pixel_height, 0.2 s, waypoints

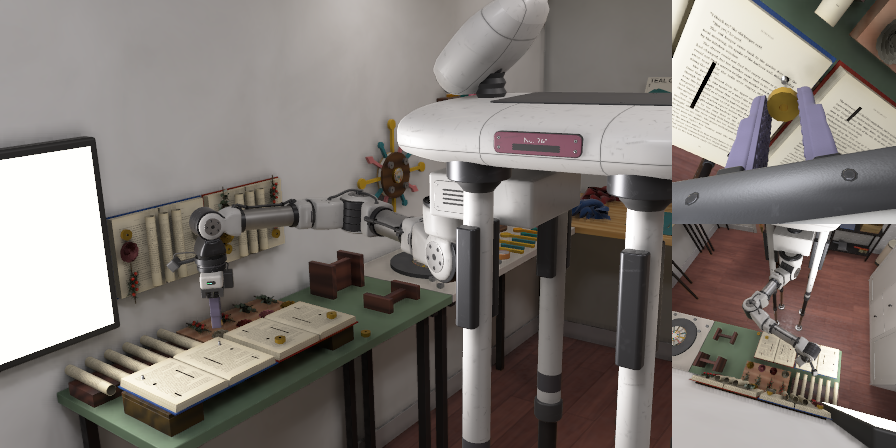R -297 592 1498, 0 100 0, -12 0 99, 23. Base. Camera 723, -1 25 97, 100 5 0

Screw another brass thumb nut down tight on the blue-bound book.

R217327111499489500477 B500500500
